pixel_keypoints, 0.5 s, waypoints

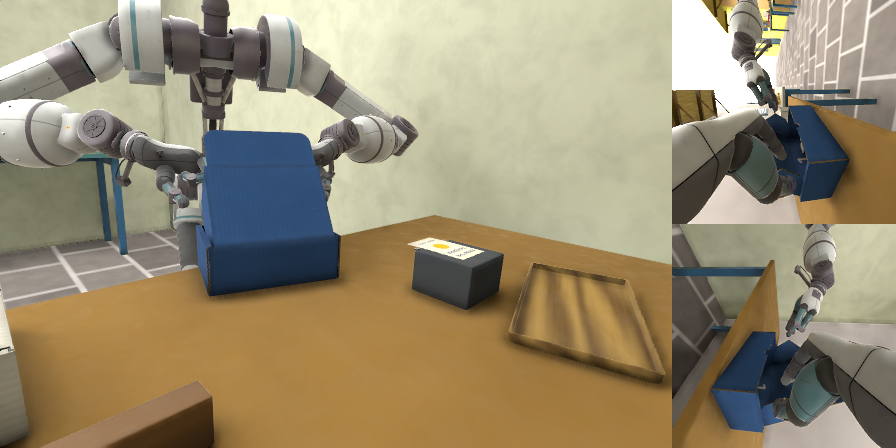R -274 -53 744, 49 68 -55, 86 -26 44, 15, tips 21 33 153, 23 83 155, 9 55 93. L -53 -66 847, 22 72 -66, 91 9 40, 17, tips 21 -32 153, 23 -84 155, 9 -54 93. Base. Camera 276, 4 -97 -24

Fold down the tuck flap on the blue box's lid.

R336377486345437495367422492t500492500i499508499m500500500 L503389444522458483501457474t500511500i499489500m500500500 B500500500
